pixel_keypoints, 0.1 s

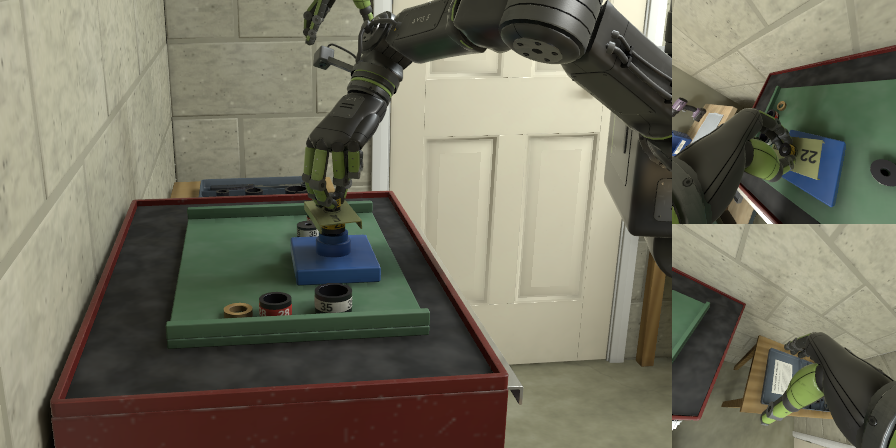R 12 -329 1468, 0 95 32, -99 -5 16, 96, tips 15 -12 123, 21 106 124, 4 106 125, -13 107 122, -28 104 102. L -4 -36 1102, -1 95 31, 62 -24 75, 13, tips 16 -32 123, 24 -61 124, 6 -60 124, -10 -40 62, -21 -39 56. Base. Camera 431, 0 -95 -32

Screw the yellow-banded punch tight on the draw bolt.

R505128500538223500474222500 L496324499502456491489458507t500482494i499509497m500509496r500500497l501499498 B500500500
